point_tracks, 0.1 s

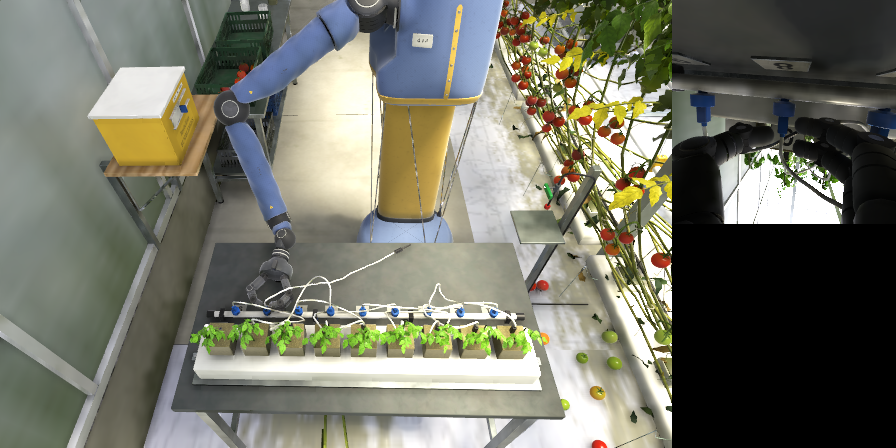R -226 272 1354, -17 83 -53, 98 13 -12, 23, tips 0 -23 160, 15 22 160, -15 22 160. Base. Camera 2056, -4 -64 -77
0: (274.3, 273.8, 1.418)
1: (258.8, 305.9, 1.356)
2: (271.4, 307.9, 1.351)
3: (0.000, -0.023, 0.160)
4: (0.015, 0.022, 0.160)
5: (-0.015, 0.022, 0.160)
base: (0.000, 0.000, 0.000)

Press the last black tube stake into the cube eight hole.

0: (274.2, 273.8, 1.418)
1: (258.5, 305.9, 1.357)
2: (271.4, 307.9, 1.351)
3: (0.000, -0.024, 0.159)
4: (0.015, 0.022, 0.161)
5: (-0.015, 0.023, 0.160)
